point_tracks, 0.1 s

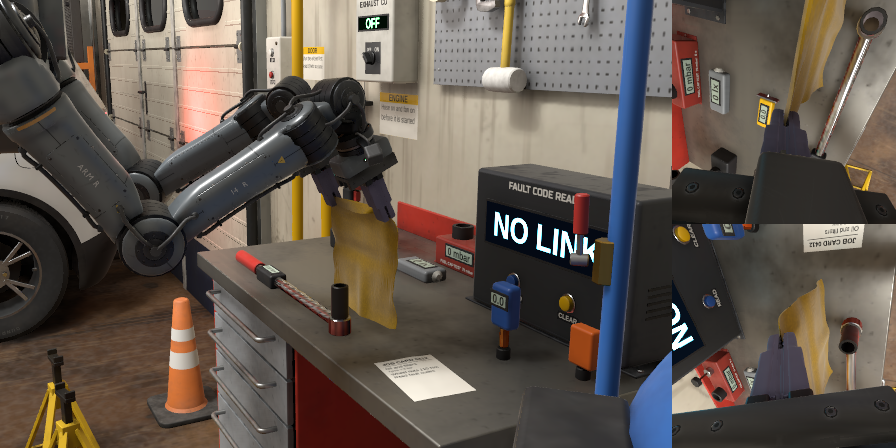R 81 -20 1244, 38 84 39, -81 50 -30, 3. L -6 -50 1415, 37 85 38, -81 50 -31, 3. Base. Camera 493, 0 -98 -22
0: (357.0, 148.5, 1.197)
1: (388.3, 207.7, 1.248)
2: (377.6, 214.4, 1.241)
10: (307.4, 141.4, 1.369)
11: (326.7, 199.8, 1.411)
12: (336.5, 194.0, 1.418)
base: (0.000, 0.000, 0.000)

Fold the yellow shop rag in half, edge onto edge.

0: (356.9, 148.5, 1.197)
1: (387.6, 208.0, 1.247)
2: (378.2, 214.0, 1.241)
10: (307.4, 141.4, 1.369)
11: (326.1, 200.2, 1.411)
12: (337.1, 193.6, 1.419)
